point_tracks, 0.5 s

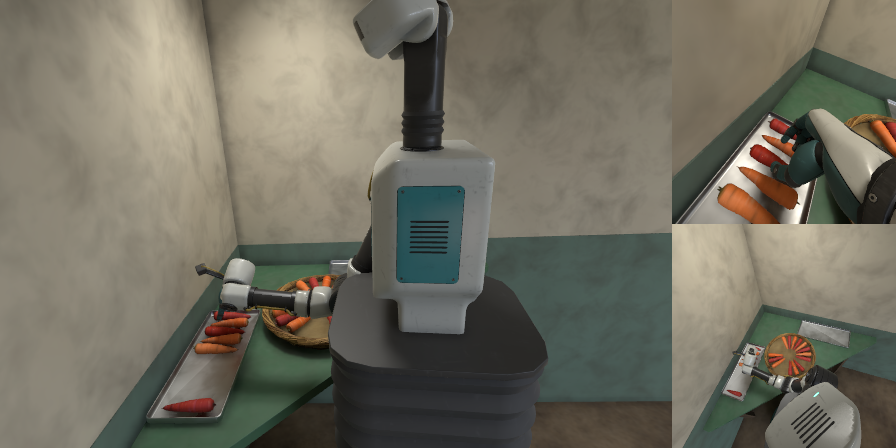R -354 271 1138, -36 89 27, -11 -33 94, 19, tips 15 23 124, 15 71 125, 7 43 74, -10 40 66, -22 39 60. Base. Camera 717, -5 -94 -34
0: (231.3, 277.6, 1.106)
1: (219.2, 314.3, 1.120)
2: (221.5, 307.3, 1.156)
3: (0.015, 0.023, 0.124)
4: (0.015, 0.071, 0.125)
5: (0.007, 0.043, 0.074)
6: (-0.010, 0.040, 0.066)
7: (-0.022, 0.039, 0.060)
base: (0.000, 0.000, 0.000)

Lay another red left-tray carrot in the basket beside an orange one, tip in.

0: (222.6, 286.8, 1.112)
1: (207.5, 320.9, 1.131)
2: (211.9, 313.6, 1.168)
3: (0.015, 0.024, 0.124)
5: (0.007, 0.044, 0.074)
6: (-0.010, 0.041, 0.066)
7: (-0.021, 0.039, 0.060)
